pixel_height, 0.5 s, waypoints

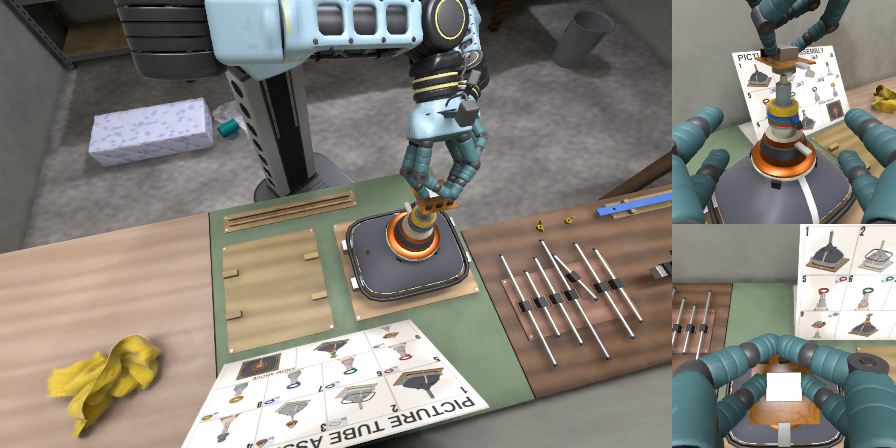R 155 399 247, 16 71 -69, -97 0 -23, 0, tips 19 -9 126, 19 2 124, -19 19 130, -19 -19 130. L 200 466 375, -38 7 -92, -93 0 38, 86, tips 18 51 131, 19 -51 131, -19 -51 131, -19 51 131. Base. Camera 723, -2 90 44, 100 2 0

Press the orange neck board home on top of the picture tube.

R438194316500500500515t500493503i500508504m500489496r500511496 L444153256501500501501t500500500i500500500m500500500r500501500 B500500500
